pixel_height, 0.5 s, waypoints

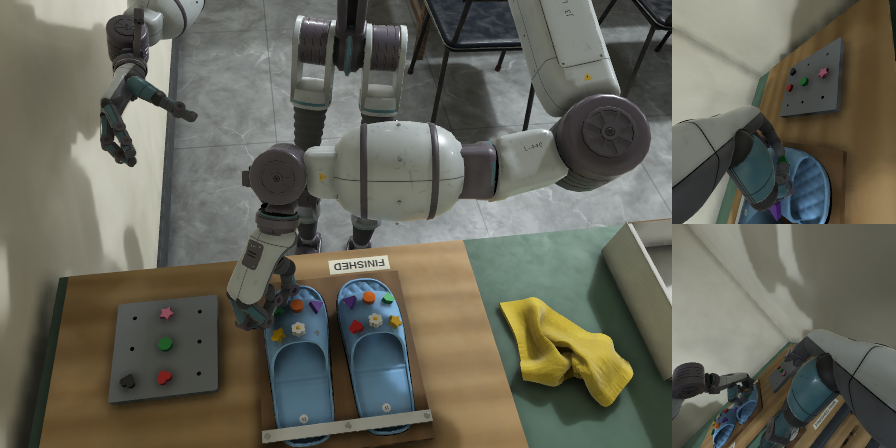R -300 715 679, 75 25 -61, -61 -9 -79, 119, tips 21 -14 152, 30 130 154, 6 130 155. L -63 803 359, 34 92 -19, 60 -6 80, 3, tips 24 -41 133, 27 -74 135, 9 -55 79. Base. Camera 875, 3 83 56, 100 -4 0

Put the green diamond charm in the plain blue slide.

R158132160i500500500 L277313072500500500503t500501500i500498500m500500500 B500500500
